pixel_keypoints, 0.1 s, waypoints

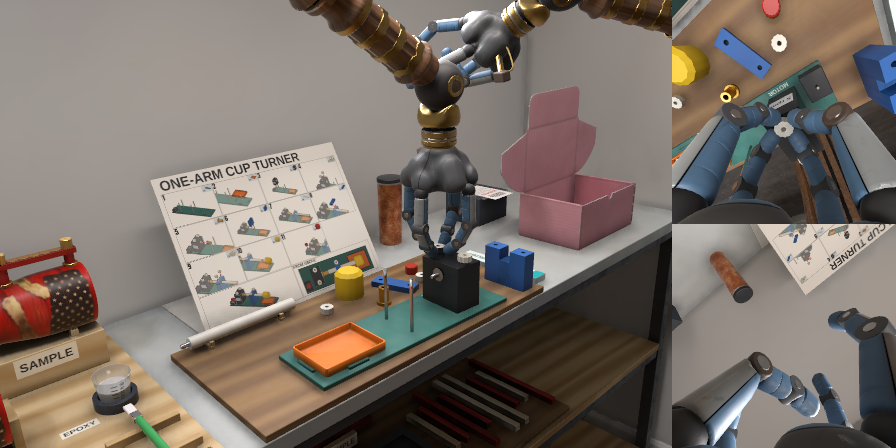R 202 -281 1197, -63 43 65, -51 -86 7, 18, tips 0 34 121, 71 16 184, 0 72 179, -77 0 179. L 185 36 1087, 5 95 32, 62 -28 73, 20, tips 0 19 178, 19 1 178, 0 -21 178, -20 1 179. Base. Camera 515, -5 -95 -32

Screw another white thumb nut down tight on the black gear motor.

R647232500604298500596278500t500500500i500499500m500500500r500499500 L600433499600522506600535493t500503499i502500499m500498499r498500499 B499500500
